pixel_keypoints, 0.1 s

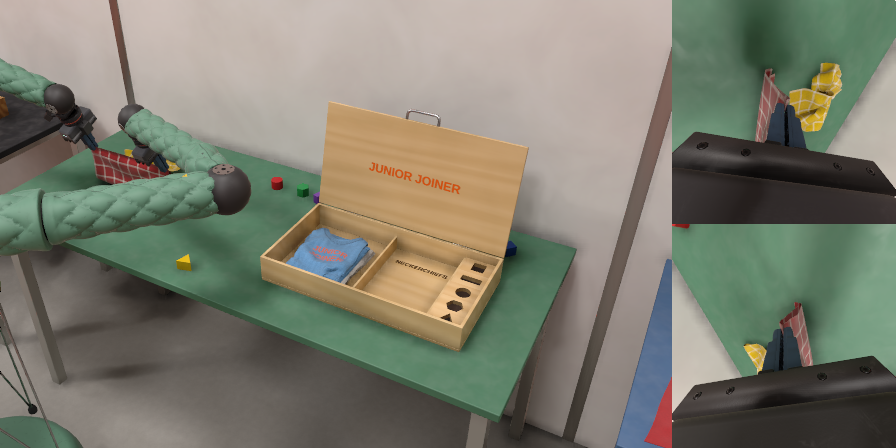R -523 -173 2082, 19 57 80, -44 78 -45, 2. L -780 -252 2198, 20 57 80, 45 -78 44, 2. Base. Camera 1172, 0 -83 -56

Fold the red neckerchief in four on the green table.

R306386493326416495320428493 L233352493256383495250394494 B500500500
